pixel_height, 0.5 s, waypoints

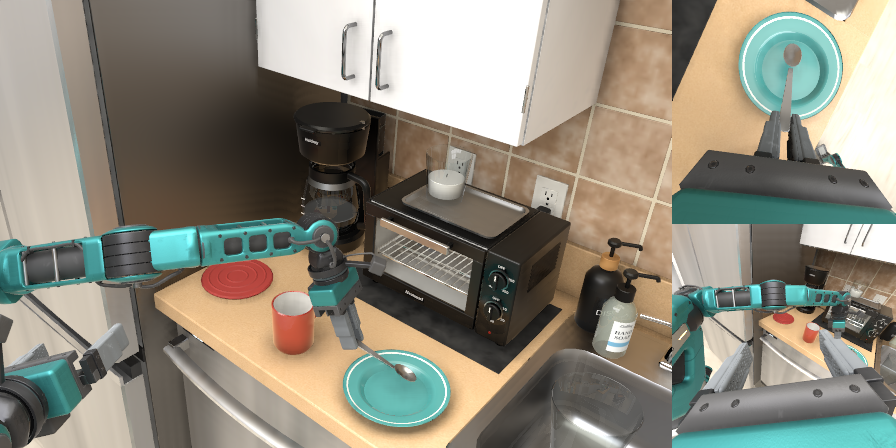R -291 519 594, 11 25 96, 94 -33 -2, 94. L 47 753 901, 31 93 -19, -43 -4 -90, 15. Camera 838, 1 50 87, 100 -3 0

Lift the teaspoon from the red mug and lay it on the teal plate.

R077348319 L351342076504509498485
